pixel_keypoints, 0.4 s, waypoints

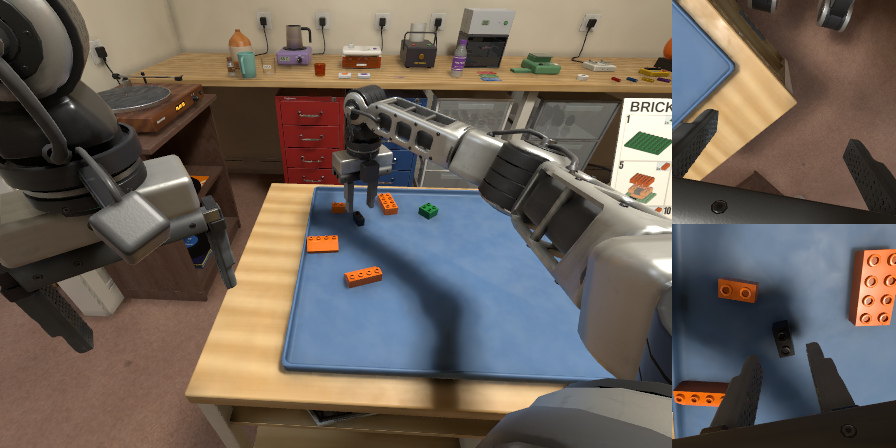R 52 -44 668, 0 79 61, 93 -22 28, 39. L -158 69 275, 0 78 62, -84 34 -43, 110. Base. Camera 1223, 0 -78 -62

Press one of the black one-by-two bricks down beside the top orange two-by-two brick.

R525399510509477510534469510 L260443499 B500500500
